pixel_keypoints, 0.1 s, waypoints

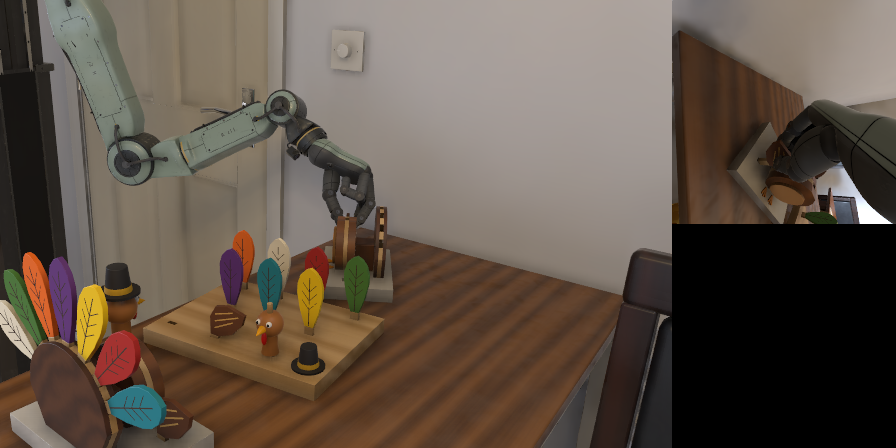R 25 -4 1264, 1 97 -25, 100 0 4, 1, tips 19 44 148, 30 64 150, 8 63 150, -13 52 67. Camera 477, 4 -95 -32

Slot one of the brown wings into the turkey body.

R511414501507501502515501501t500517494i499492497m500491495r500499501
